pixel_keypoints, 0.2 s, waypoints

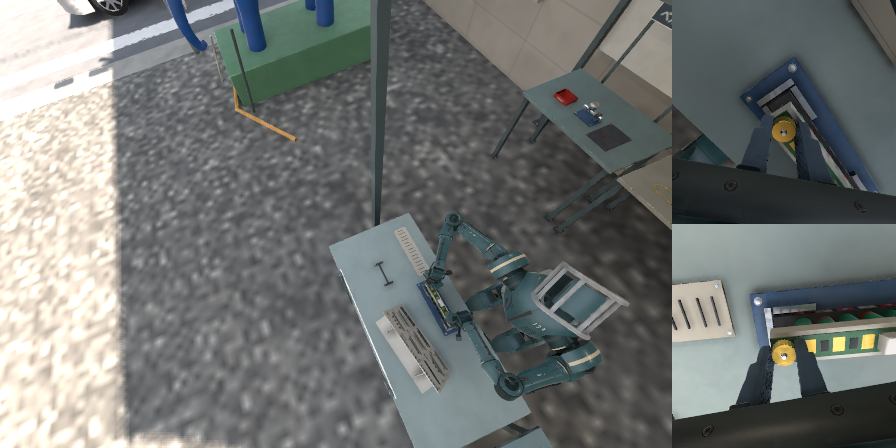R 540 343 1605, 12 44 89, 49 76 -44, 23. L 625 532 1500, 12 44 89, -89 -35 29, 24. Base. Camera 1743, -12 -44 -89

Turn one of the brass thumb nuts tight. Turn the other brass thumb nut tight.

R596579500592584497593591502 L621641500613643500617649501 B500501500
